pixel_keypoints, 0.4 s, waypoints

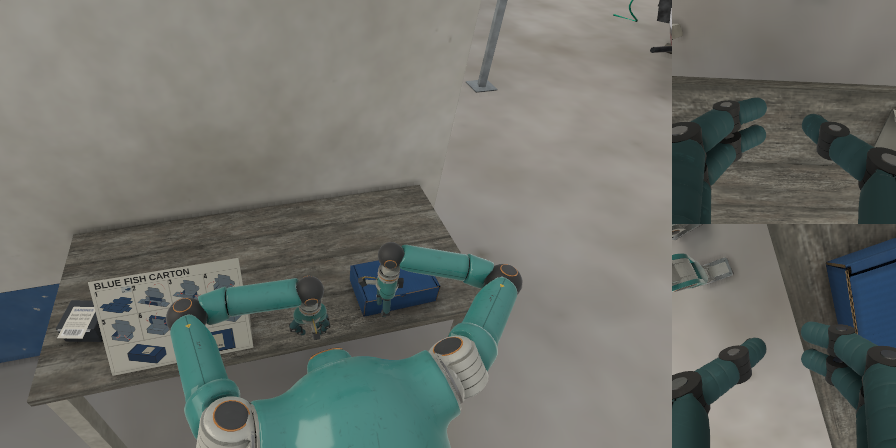R 147 254 1326, -1 72 69, 1 -69 72, 26, tips 0 -22 145, 12 21 146, -12 21 146. L -76 311 1266, -4 62 79, -97 15 -17, 26, tips 0 22 145, 12 -21 147, -12 -21 146. Base. Camera 1236, 2 -73 -69

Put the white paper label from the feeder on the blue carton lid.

R550585500547633497546611502t500499500i500500500m500500500 L473628500465658499483654500t500500500i500499500m500500500 B496571495
